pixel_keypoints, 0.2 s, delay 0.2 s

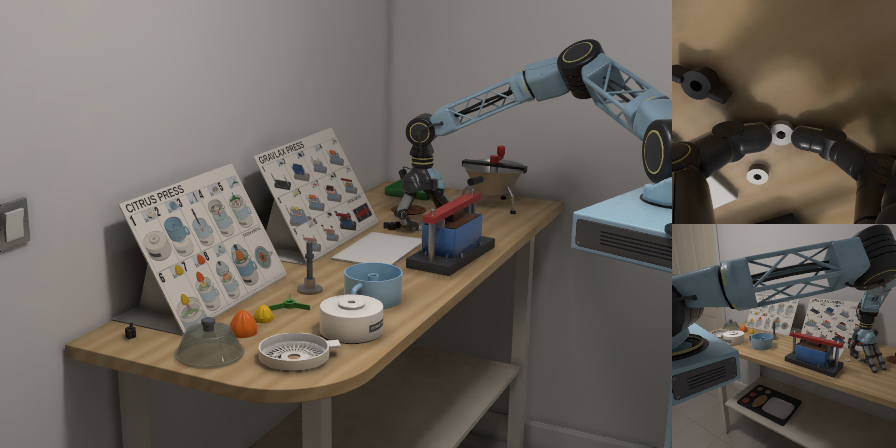R 238 11 2808, 1 96 27, 88 -14 46, 17, tips 0 -23 158, 30 118 163, 0 17 160, -30 117 164. Base. Camera 813, 0 -96 -28

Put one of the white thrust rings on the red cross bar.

R584441500580504501587503499t500502499i500496503m500497499r500500500 B500500500
